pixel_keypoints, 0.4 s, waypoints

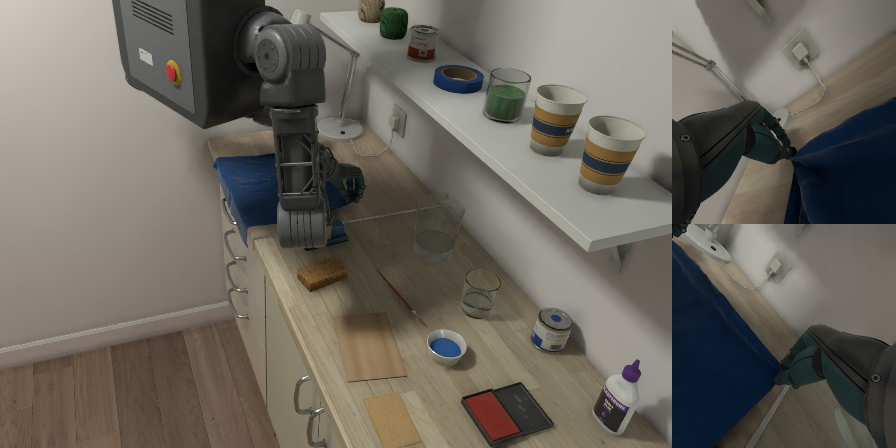R 38 -76 1683, 19 78 60, 71 -53 46, 0, tips 16 42 126, 21 54 127, 4 48 126, -12 47 122. L -92 -265 1959, 13 60 79, -75 58 -32, 0, tips 18 -47 123, 21 -63 125, 4 -51 125, -13 -53 121. Base. Camera 958, 6 -82 -57

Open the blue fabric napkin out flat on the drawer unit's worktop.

R522410514526464515531458515t501516494i500488496m500495497r500500500 L480339514484382512488377512t498499499i500501500m501501499r500500500 B500500500
